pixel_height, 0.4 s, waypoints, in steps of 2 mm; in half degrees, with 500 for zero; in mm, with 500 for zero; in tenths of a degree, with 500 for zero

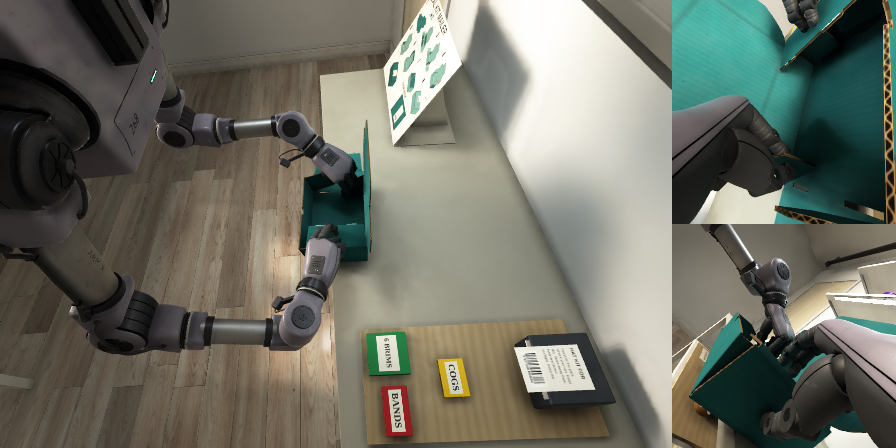R -65 700 395, 35 69 63, 0 -67 74, 54, tips 15 14 124, 24 85 125, 5 80 125, -11 41 62, -27 38 56. L -25 722 589, 38 92 7, -63 20 75, 0, tips 13 -41 124, 21 -50 125, 5 -45 62, -12 -43 56, -28 -40 51. Base. Camera 1559, -7 83 55, 100 8 0

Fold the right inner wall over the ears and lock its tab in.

R331247426474500501479t500506500i500496500m500496500r500500500l500500500 L346189417500501501500t511468483i498534479m500500500r500500500l500500500 B500500500
